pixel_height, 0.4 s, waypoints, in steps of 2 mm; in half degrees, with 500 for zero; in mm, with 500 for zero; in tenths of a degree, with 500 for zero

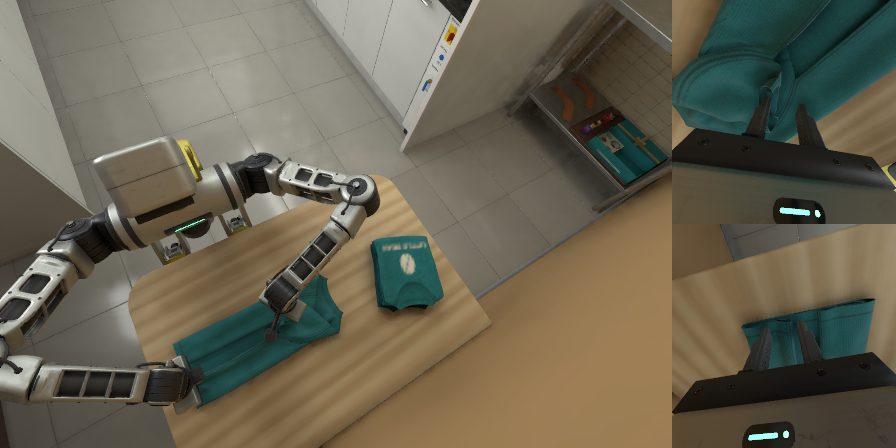R -239 942 -28, 0 100 -1, -50 1 87, 35. L -29 937 154, 0 100 0, -88 0 47, 35. Base. Camera 1768, 11 91 41, 99 -12 0

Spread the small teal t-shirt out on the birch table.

R189373413500500500500 L276305415 B500500500
